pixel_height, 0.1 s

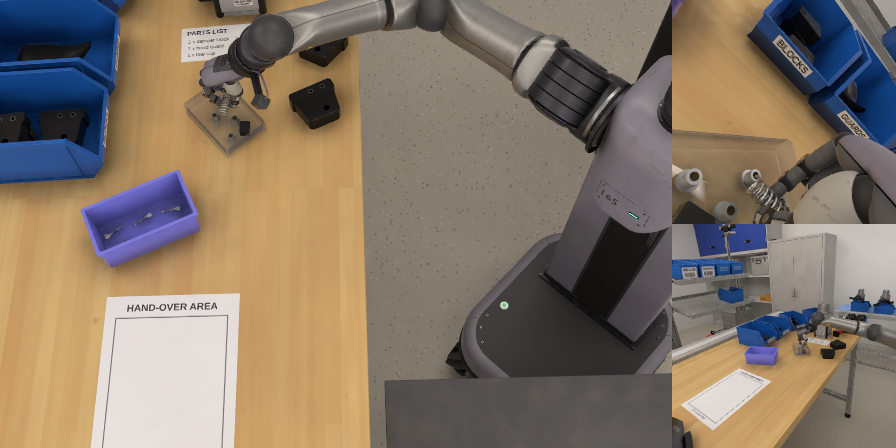R -246 1244 850, 0 100 0, -98 0 19, 4, tips 13 28 104, 13 50 105, 6 38 53, -9 36 47. Camera 1278, -4 90 44, 100 5 0

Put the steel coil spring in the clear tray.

R226106018500500500496t501510496i501490496r500500500
